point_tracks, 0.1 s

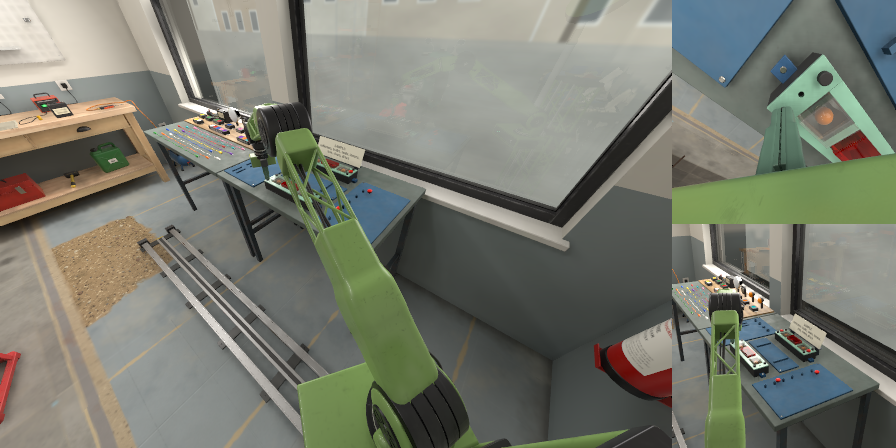R -349 -227 1147, 0 74 67, 93 -25 27, 0. Base. Head -16 42. Camera 1474, 0 -74 -67
0: (261.6, 156.7, 1.067)
1: (264.9, 179.1, 1.145)
2: (268.8, 178.3, 1.150)
base: (0.000, 0.000, 0.000)
head: (-0.279, 0.735)

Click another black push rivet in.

0: (262.3, 158.7, 1.074)
1: (265.4, 180.9, 1.152)
2: (269.3, 180.1, 1.157)
